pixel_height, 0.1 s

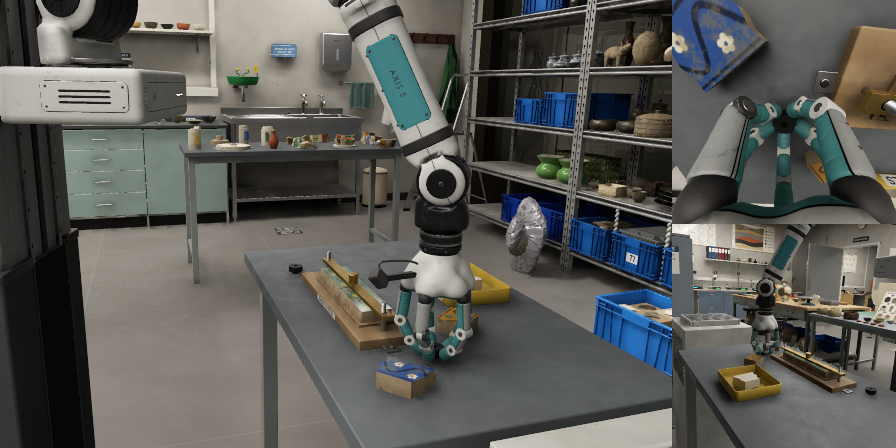R 153 379 824, 0 100 0, 52 0 86, 23, tips 0 -19 145, 19 -6 146, 12 16 146, -12 16 146, -18 -5 146. Base. Camera 397, 0 23 97, 100 -2 0

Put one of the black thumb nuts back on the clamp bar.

R434340027500495500485t500511494i484506491m490486491r511486491l516504491 B500500500
